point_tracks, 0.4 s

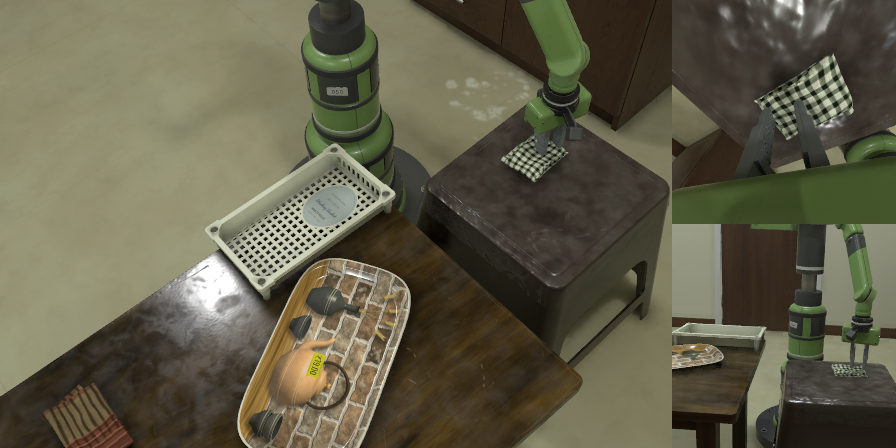R 413 -146 1481, 9 57 81, -90 39 -17, 27. Camera 1648, -9 -57 -81
0: (557.0, 104.2, 1.383)
1: (558.3, 143.1, 1.485)
2: (537.6, 152.1, 1.477)

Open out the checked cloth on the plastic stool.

0: (566.2, 101.9, 1.374)
1: (566.9, 137.3, 1.481)
2: (545.8, 154.1, 1.462)
